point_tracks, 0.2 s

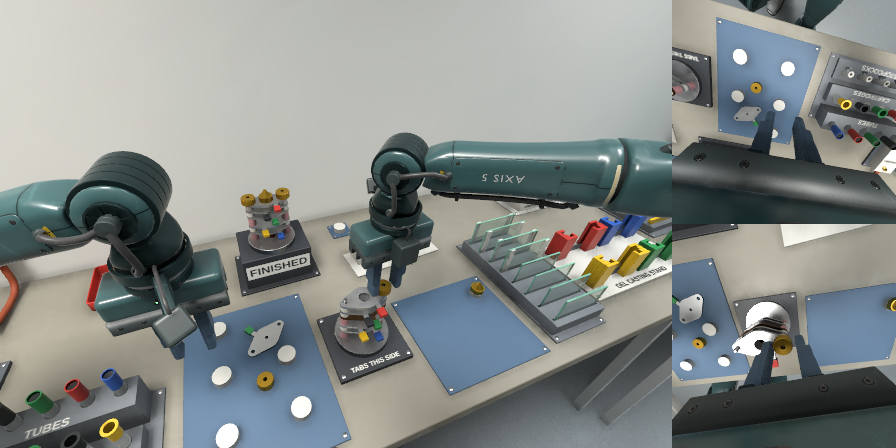R 78 94 508, -1 80 60, 90 -26 35, 31. L -173 144 386, 0 79 61, -93 22 -28, 26. Base. Head 0 37. Camera 505, 0 -80 -60
0: (392.0, 221.6, 0.436)
1: (369.8, 287.0, 0.499)
2: (396.7, 276.8, 0.517)
10: (159.9, 272.3, 0.313)
11: (172.6, 347.1, 0.380)
12: (212.6, 334.9, 0.393)
base: (0.000, 0.000, 0.000)
head: (-0.005, 0.647)

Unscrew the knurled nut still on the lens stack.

0: (392.2, 221.6, 0.436)
1: (367.5, 280.7, 0.509)
2: (399.6, 283.0, 0.506)
